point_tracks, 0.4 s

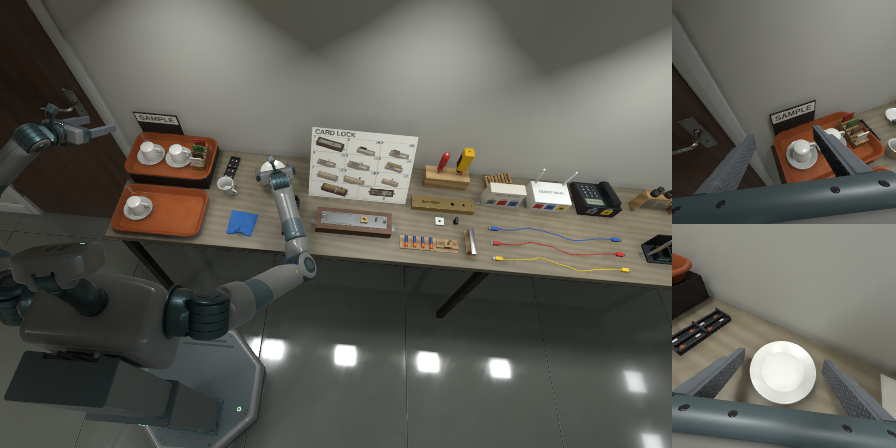R -276 -244 1716, -25 -35 90, 96 -22 18, 128. L -837 -353 1386, 22 -40 89, 95 30 -10, 94. Base. Camera 1427, 6 -49 -87
0: (275.0, 173.7, 1.608)
1: (255.1, 170.5, 1.702)
2: (288.4, 164.1, 1.730)
10: (69.9, 129.2, 1.279)
11: (112.3, 127.5, 1.380)
12: (83.7, 118.7, 1.392)
base: (0.000, 0.000, 0.000)

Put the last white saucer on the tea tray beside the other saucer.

0: (274.8, 174.7, 1.621)
1: (255.1, 171.4, 1.716)
2: (288.2, 165.0, 1.743)
10: (69.8, 129.3, 1.279)
11: (112.2, 127.5, 1.379)
12: (83.6, 118.7, 1.392)
